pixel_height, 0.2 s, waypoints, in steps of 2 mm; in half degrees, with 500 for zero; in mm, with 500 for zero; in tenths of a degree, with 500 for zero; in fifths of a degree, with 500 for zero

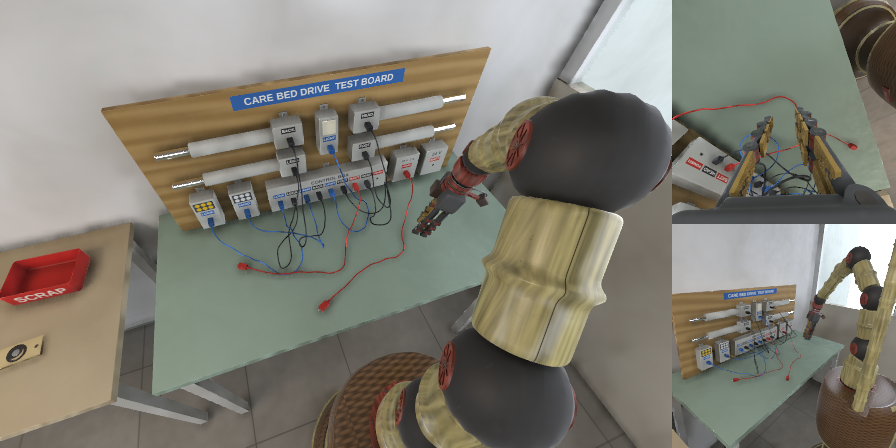R 256 692 539, -25 97 7, -22 1 -97, 36. Base. Head -19 52. Camera 1652, 0 79 62, 100 0 0

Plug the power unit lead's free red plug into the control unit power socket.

R396241476499463501500 B500500500 E496500
